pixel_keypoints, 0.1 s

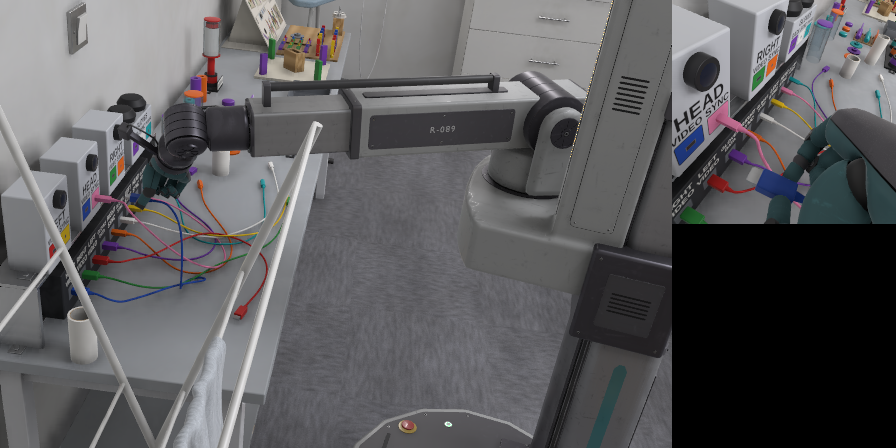R -351 -35 1406, -48 81 33, -1 -38 93, 0, tips 18 34 105, 19 59 104, 7 32 69, -8 29 63, -17 31 55. Base. Camera 874, 10 -87 -48

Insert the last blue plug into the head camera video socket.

R319390510291473513295468513t501510494i502490495m501500500r500500499l500500502
